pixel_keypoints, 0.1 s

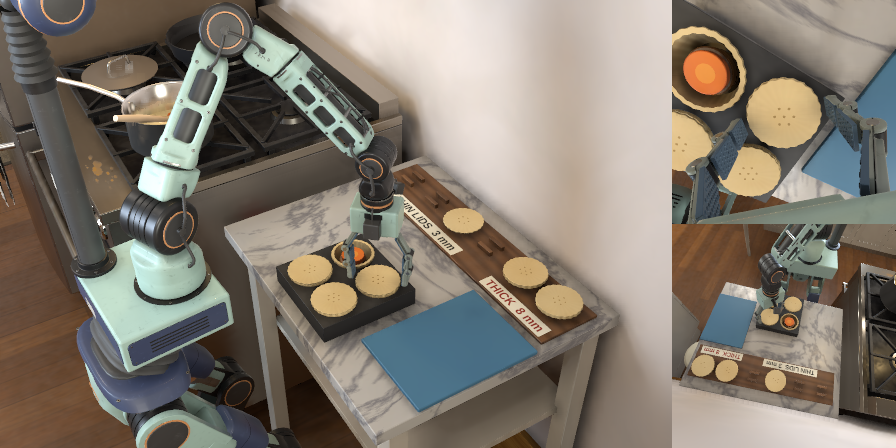R 87 102 1609, 5 79 61, 96 13 -24, 101. Base. Camera 1941, -4 -79 -62

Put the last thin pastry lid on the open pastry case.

R541500499 B500500500
